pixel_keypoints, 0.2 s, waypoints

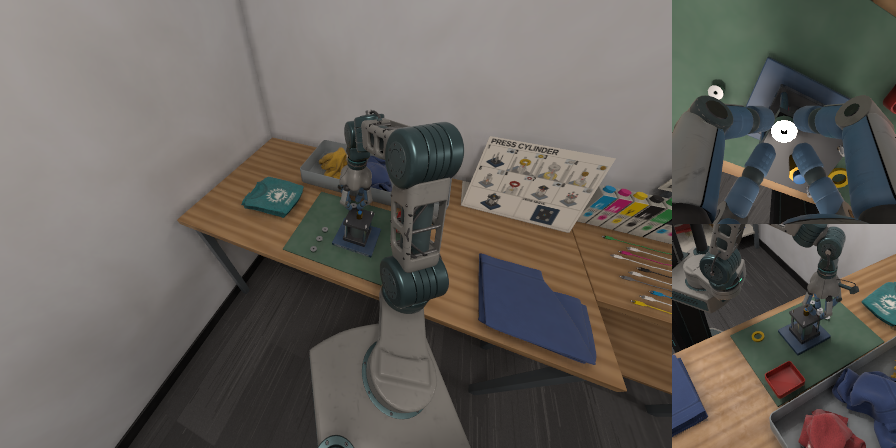R 65 -79 814, 0 65 76, 76 49 -42, 31, tips 0 -25 157, 25 0 157, 0 25 158, -25 0 158. Base. Camera 732, 0 -65 -76

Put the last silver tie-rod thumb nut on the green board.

R519429510511464509522474509t500500500i500500500m500500500r500500500 B500500500
